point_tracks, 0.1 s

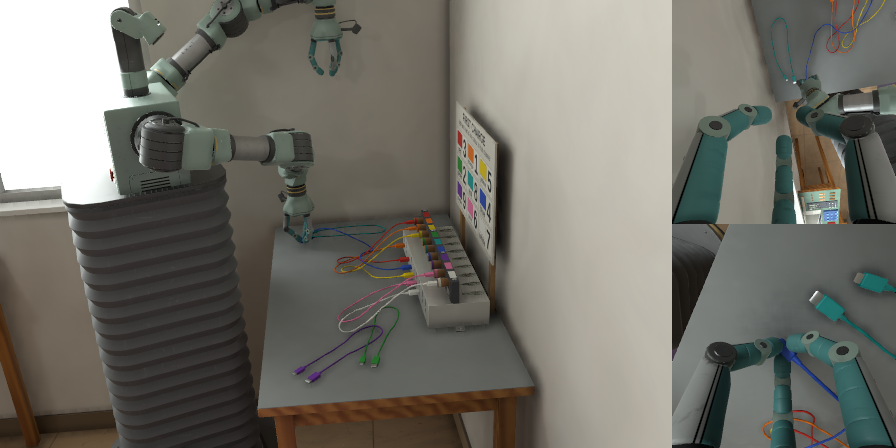R -104 44 2141, 10 91 40, 98 -15 10, 8, tips 0 -10 143, 12 5 144, -12 5 144. L -21 -457 2029, 7 92 39, 37 34 -86, 30, tips 0 23 147, 20 -11 147, -20 -11 147. Camera 902, -7 -92 -39
0: (297.2, 201.5, 2.093)
1: (297.4, 237.6, 2.139)
2: (306.3, 236.2, 2.142)
3: (0.000, -0.010, 0.143)
4: (0.012, 0.005, 0.144)
5: (-0.012, 0.005, 0.144)
10: (325.1, 27.4, 1.982)
11: (331.0, 70.3, 2.008)
12: (325.0, 67.8, 2.050)
13: (0.000, 0.023, 0.147)
14: (0.020, -0.011, 0.147)
15: (-0.020, -0.011, 0.147)

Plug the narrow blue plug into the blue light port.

0: (297.0, 199.1, 2.090)
1: (298.5, 235.2, 2.136)
2: (304.9, 234.2, 2.139)
3: (0.000, -0.007, 0.142)
4: (0.000, 0.001, 0.138)
5: (0.000, 0.001, 0.138)
10: (325.0, 27.4, 1.982)
11: (331.0, 70.3, 2.007)
12: (324.8, 67.8, 2.051)
14: (0.020, -0.012, 0.147)
15: (-0.020, -0.012, 0.147)
